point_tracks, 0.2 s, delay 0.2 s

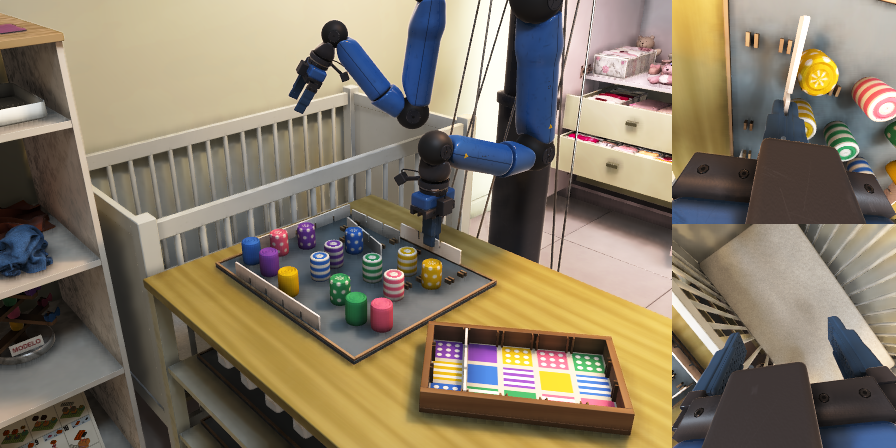R -114 -363 1928, -49 77 40, -21 -55 80, 94. L 220 36 1509, 2 90 43, -78 29 -56, 3. Base. Camera 1555, -3 -90 -43
0: (315.9, 64.9, 1.880)
1: (299.6, 108.1, 1.882)
2: (293.2, 92.6, 1.974)
10: (432.3, 190.7, 1.457)
11: (426.7, 240.1, 1.502)
12: (433.6, 237.1, 1.515)
base: (0.000, 0.000, 0.000)

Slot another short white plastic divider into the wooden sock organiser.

0: (315.8, 65.0, 1.879)
1: (299.5, 108.2, 1.882)
2: (293.2, 92.6, 1.974)
10: (448.3, 195.0, 1.367)
11: (440.4, 247.3, 1.412)
12: (447.9, 245.4, 1.420)
